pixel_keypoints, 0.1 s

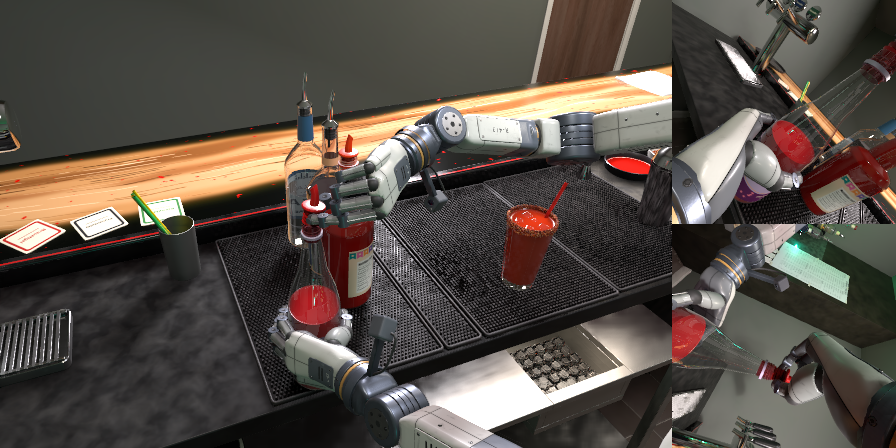R -25 -15 681, -96 27 5, 10 50 -86, 6, tips 17 32 124, 16 60 125, 7 45 62, -10 43 56, -22 41 51. L -31 138 789, 1 -35 94, 100 1 -1, 69, tips 15 -7 124, 21 -91 126, 4 -90 126, -13 -92 122, -28 -90 109. Camera 682, 0 -83 -56

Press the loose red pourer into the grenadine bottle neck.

R569442500479475496480486504t503516495i502485494m500500500r500501500l501499501 L474707500503636500454635500t500483499i500501500m501510500r501505500l500501500
